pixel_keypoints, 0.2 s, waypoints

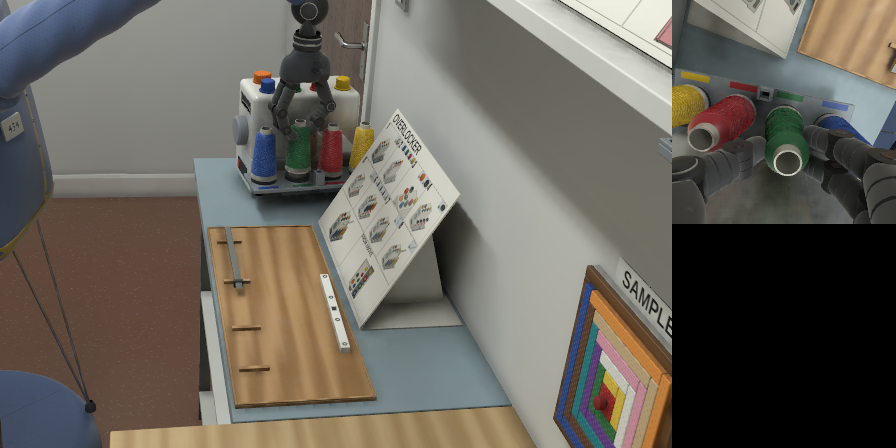R -75 -207 2026, -8 89 44, -89 14 -44, 31, tips 0 -27 176, 15 26 177, -15 27 178. Base. Camera 905, 8 -89 -45

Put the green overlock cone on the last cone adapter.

R467284503471362501457365504t500512496i500491497m500490497 B500500500
